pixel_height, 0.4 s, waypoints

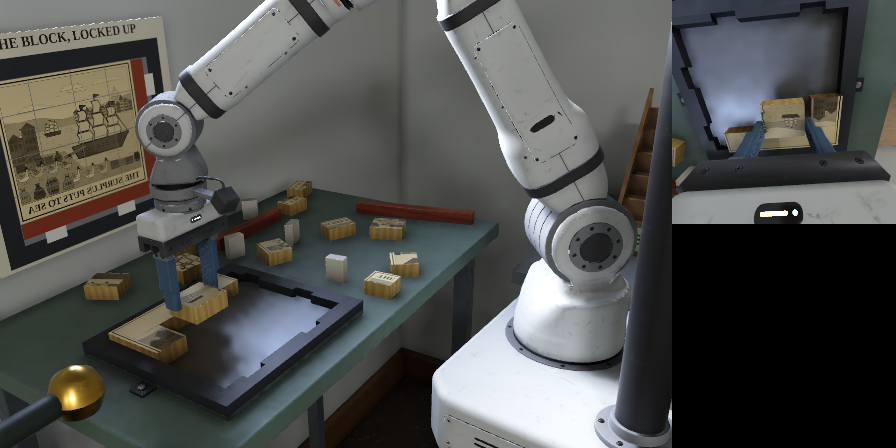R -205 395 776, 0 100 0, -56 0 -83, 57. Base. Camera 461, -1 37 93, 100 4 0

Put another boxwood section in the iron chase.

R191295056500500500491 B500500500
